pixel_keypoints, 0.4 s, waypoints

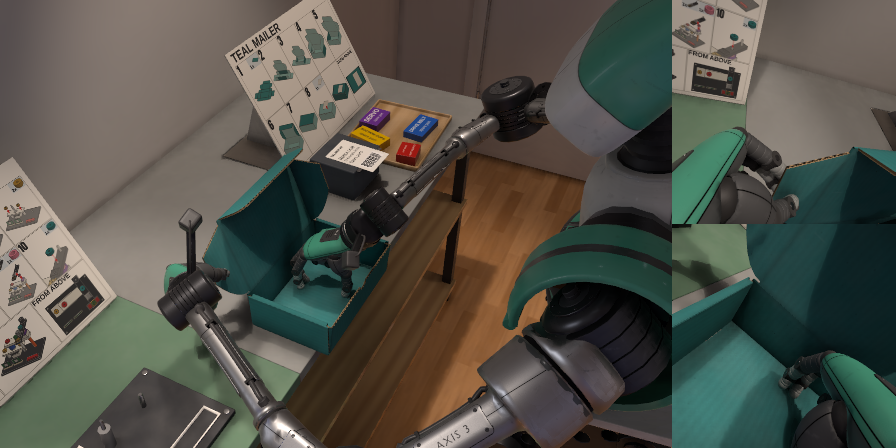R -24 113 1232, 1 76 65, -93 -24 29, 67, tips 13 4 124, 23 87 125, 6 84 125, -10 41 65, -21 39 58. L -189 79 1084, 46 -2 89, 89 0 -46, 0, tips 15 -38 123, 23 -51 125, 6 -51 125, -9 -40 63, -21 -39 56. Base. Camera 1635, -1 -77 -64

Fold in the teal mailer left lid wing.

R486526509508608509467591508t502502501i500499501m500503501r500500499l500500500 L354579488395568500384571496t502483493i497511496m499509496r500500496l500499498 B500500500
